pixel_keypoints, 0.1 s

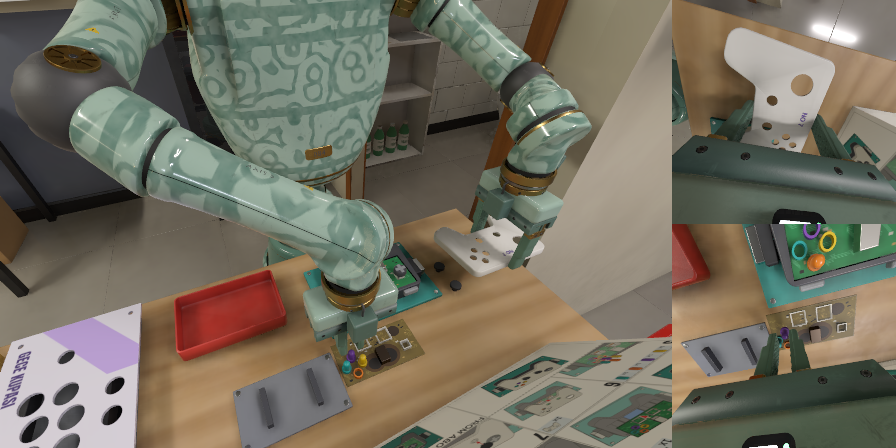R 21 173 473, 2 76 65, 93 -26 27, 15. L 273 34 551, 1 76 65, 39 60 -70, 79. Base. Camera 1302, -2 -76 -65

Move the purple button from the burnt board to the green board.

R514601505502683504524670504 L683440500678554507640504494 B500500500
